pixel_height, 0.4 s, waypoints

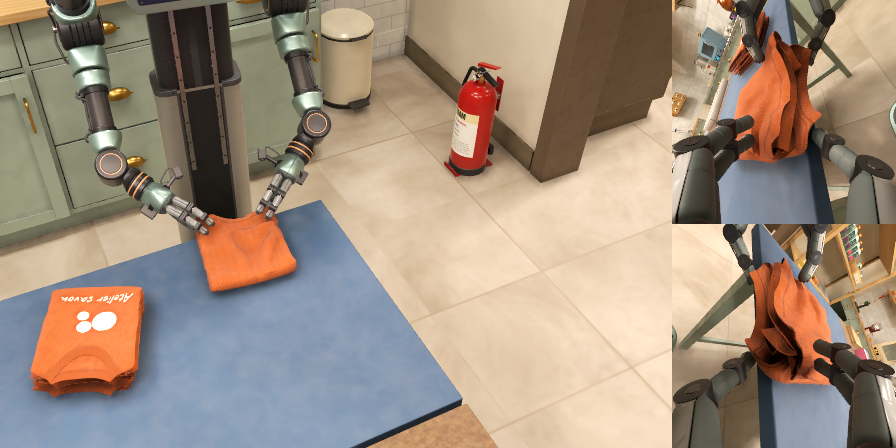R -278 1141 1201, 83 45 -33, 19 -79 -58, 63, tips 0 -40 146, 12 40 147, -12 40 147. L -152 1142 1250, -47 45 -76, -20 79 58, 63, tips 0 40 146, 12 -41 147, -12 -40 147. Base. Camera 1162, 0 68 73, 100 -1 0

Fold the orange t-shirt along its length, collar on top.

R204228016500500500490t500503500i500494500m500494500 L263214016500500500489t500497500i500506500m500506500 B500500500
